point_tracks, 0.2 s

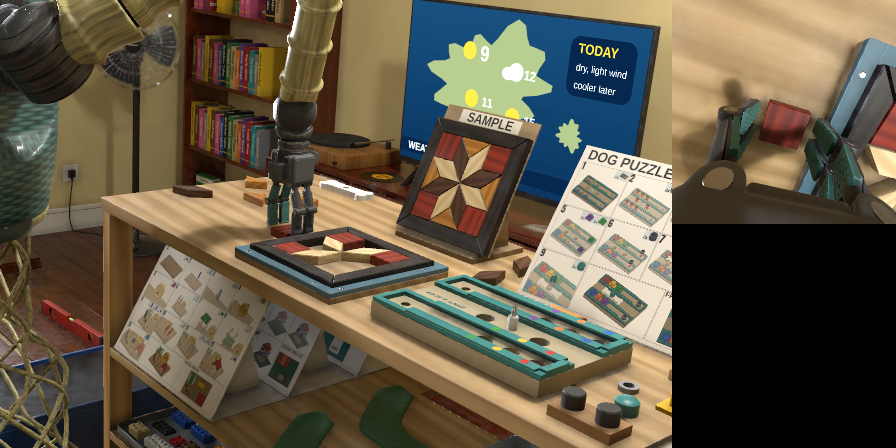R -95 -4 1956, -6 96 28, 63 25 -73, 70. Base. Camera 1486, 7 -96 -28
0: (291.6, 163.9, 1.923)
1: (276.1, 215.5, 1.989)
2: (302.3, 226.4, 1.923)
base: (0.000, 0.000, 0.000)

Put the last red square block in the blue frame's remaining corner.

0: (291.6, 166.5, 1.924)
1: (276.2, 217.9, 1.990)
2: (302.3, 228.9, 1.925)
